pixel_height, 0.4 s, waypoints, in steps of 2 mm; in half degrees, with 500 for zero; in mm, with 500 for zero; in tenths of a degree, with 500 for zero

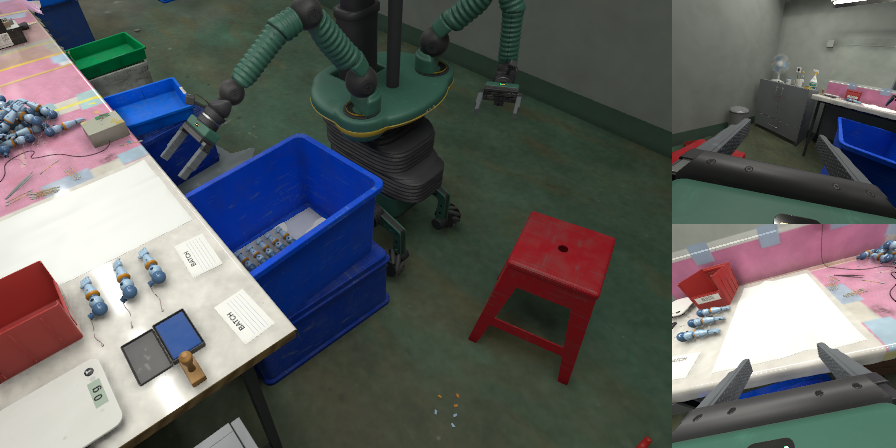R -500 786 1050, -66 54 -53, -62 0 78, 110. L 486 851 1351, -36 7 -93, -93 3 37, 110. Base. Camera 1617, -4 71 71, 100 5 0

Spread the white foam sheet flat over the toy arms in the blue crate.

R167163421500502501500 L495111383500500500500 B500500500
